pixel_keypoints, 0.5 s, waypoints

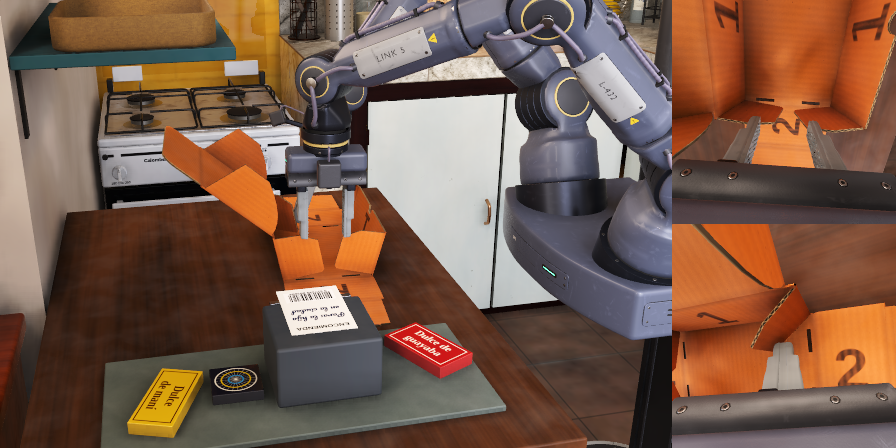R -63 -14 1405, -33 94 5, -14 -9 99, 0. L -16 7 1218, -1 93 37, 99 -4 14, 51. Base. Camera 540, -1 -93 -37

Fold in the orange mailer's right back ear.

R472392484449495484448493484 L489400503515514503464519503 B500500500
